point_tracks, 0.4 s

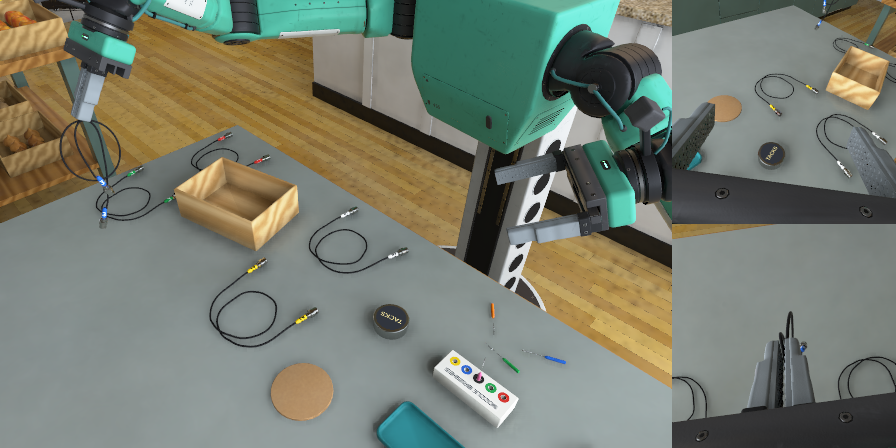R -386 -172 748, -38 90 22, -74 -44 52, 4. L 216 -26 604, -92 21 34, 13 -64 76, 110. Camera 640, -1 -76 -65
0: (103.0, 32.6, 0.721)
1: (85.0, 112.7, 0.742)
2: (77.7, 107.8, 0.754)
10: (618.9, 178.0, 0.564)
11: (503.5, 172.1, 0.654)
12: (518.5, 236.4, 0.555)

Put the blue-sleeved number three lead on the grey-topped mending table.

0: (114.9, 90.8, 0.771)
1: (97.1, 164.1, 0.791)
2: (90.2, 158.8, 0.803)
10: (618.7, 177.5, 0.564)
11: (503.5, 171.7, 0.654)
12: (518.4, 235.9, 0.555)
